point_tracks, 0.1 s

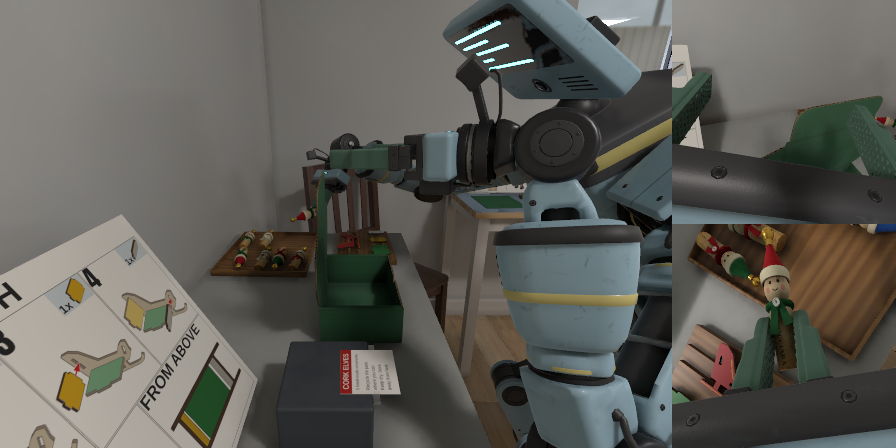R -54 -39 1004, -38 90 -20, -62 -10 78, 17. L 35 -88 451, -87 -8 49, 50 -24 83, 110. Base. Camera 396, -2 -94 -33
0: (332.3, 172.3, 1.027)
1: (320.0, 209.6, 0.989)
2: (312.4, 208.8, 1.018)
10: (460.1, 152.7, 0.392)
11: (382.1, 150.7, 0.506)
12: (337.5, 158.6, 0.397)
base: (0.000, 0.000, 0.000)

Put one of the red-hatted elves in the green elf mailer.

0: (342.9, 163.9, 0.991)
1: (332.4, 203.2, 0.956)
2: (325.5, 203.2, 0.985)
10: (460.2, 152.7, 0.392)
11: (382.1, 150.7, 0.505)
12: (337.6, 158.6, 0.397)
